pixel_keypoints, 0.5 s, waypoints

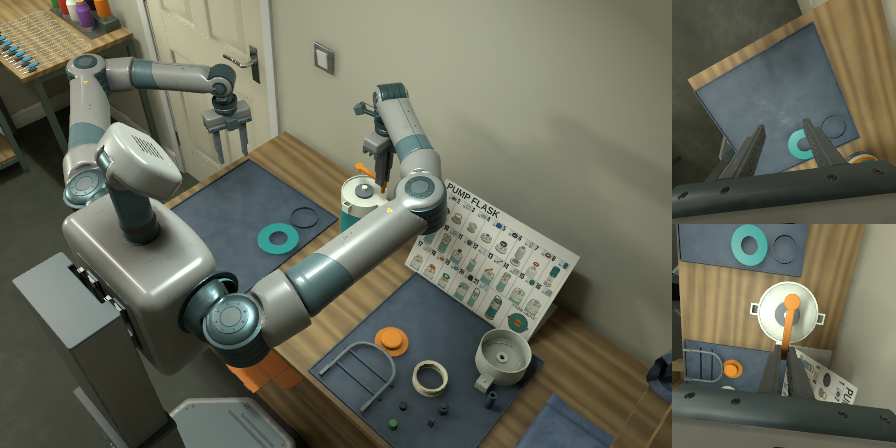R 125 -122 1558, -2 68 74, 69 -53 50, 11. L -310 -208 1734, -1 68 73, 88 -34 33, 64. Base. Camera 1393, 1 -68 -73

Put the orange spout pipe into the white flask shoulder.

R552389502545442504551437500 L392347500410389500384402500 B500500500
